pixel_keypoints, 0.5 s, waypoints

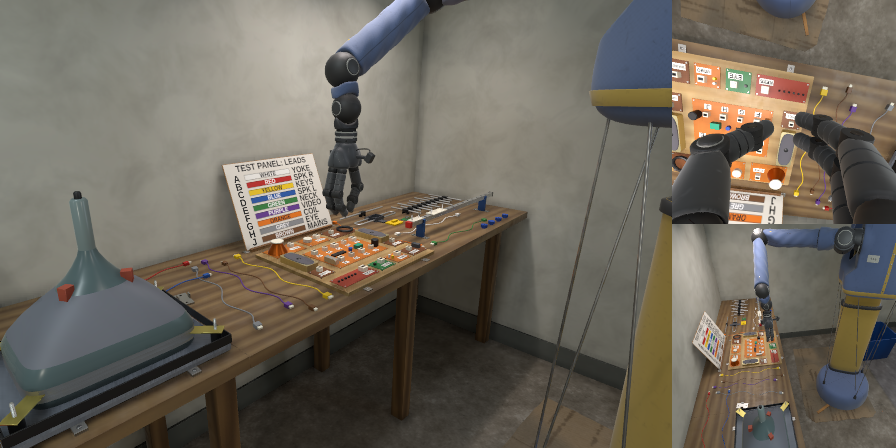R 25 -48 1167, -1 96 28, -60 22 -77, 26, tips 0 -25 176, 15 23 178, -15 23 178. Base. Camera 1232, 0 -96 -29

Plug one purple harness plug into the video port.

R509408500514471503502476498t500500500i500500500m500500500 B503436632
